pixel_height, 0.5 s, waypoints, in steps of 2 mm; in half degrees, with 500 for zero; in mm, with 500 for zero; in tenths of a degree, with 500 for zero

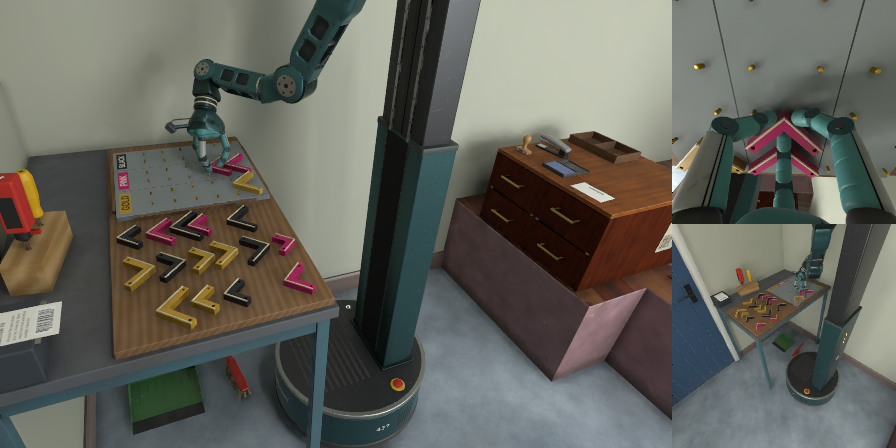R -318 580 1156, 3 100 -2, 10 2 100, 22, tips 0 -20 153, 17 10 152, -16 9 152. Base. Camera 1487, 4 55 84, 100 -6 0

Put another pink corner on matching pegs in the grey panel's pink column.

R210161458500500500510t500497500i503501500m494504500 B500500500
